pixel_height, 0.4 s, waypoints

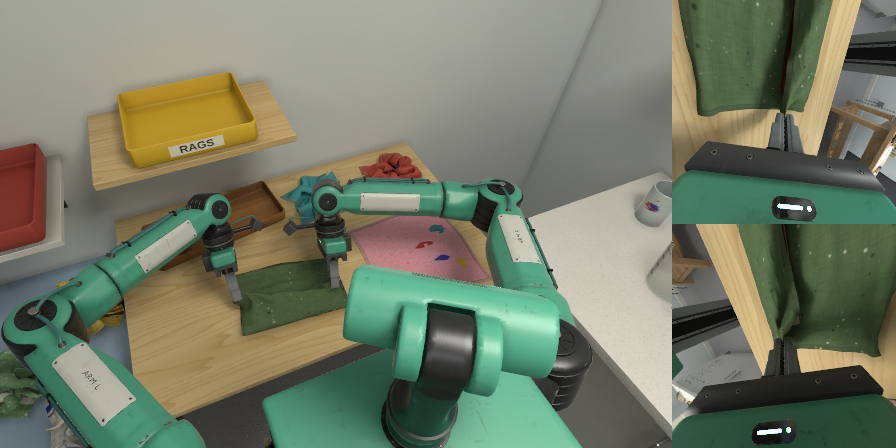R 0 870 599, 7 87 -48, -22 49 85, 3. L -223 865 559, 22 84 -49, 25 -53 -81, 2. Base. Camera 921, 0 74 67, 100 -1 0

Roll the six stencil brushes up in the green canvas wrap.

R333281044482500495501 L237298037487500497501 B500500500
